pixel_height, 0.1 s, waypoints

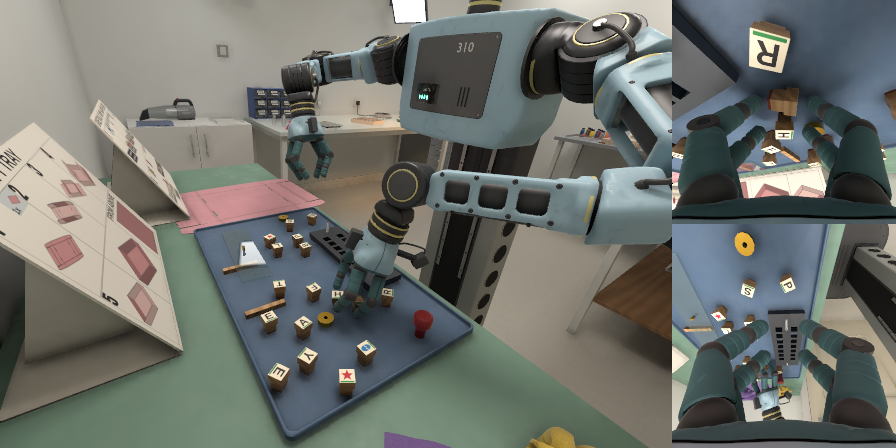R -49 222 731, 18 94 -29, 85 0 52, 30, tips 19 -23 131, 19 23 131, -19 23 131, -19 -23 131. L 41 344 418, -34 94 -1, 3 0 -100, 42, tips 19 29 131, 19 -29 131, -19 -28 131, -19 29 131. Base. Camera 374, 2 44 90, 100 -6 0

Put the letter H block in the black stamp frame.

R310172152500500500501t500500500i500501501m500500500r500500500 L349273077499500500501t500500500i500500500m500499499r500501499 B500500500
